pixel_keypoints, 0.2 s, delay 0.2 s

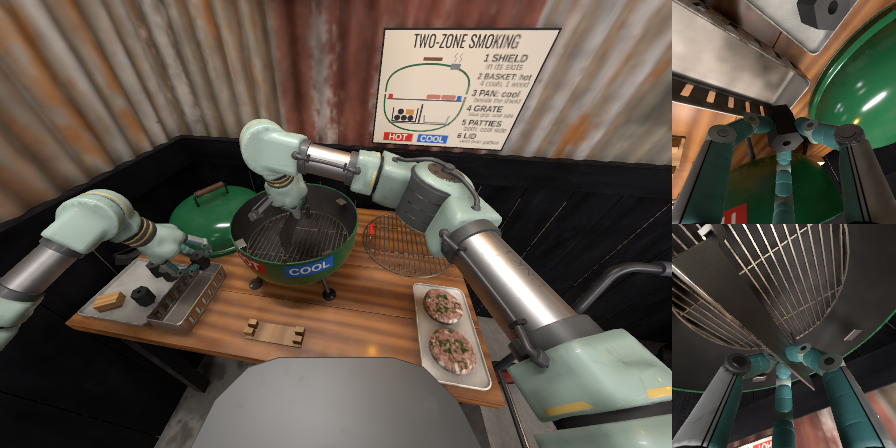R -107 -42 593, 4 36 93, -38 -86 35, 0, tips 0 -6 145, 8 5 146, -5 2 145. L -373 91 602, 20 45 87, -80 -43 41, 29, tips 0 22 146, 20 -12 146, -20 -12 146. Base. Head 0 40. Camera 565, 0 -76 -65

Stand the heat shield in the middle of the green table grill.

R449449519462493508457471523t500522485i471483476m526485477 L322523500358544495365553505t500477488i471517481m528518482 B500500500
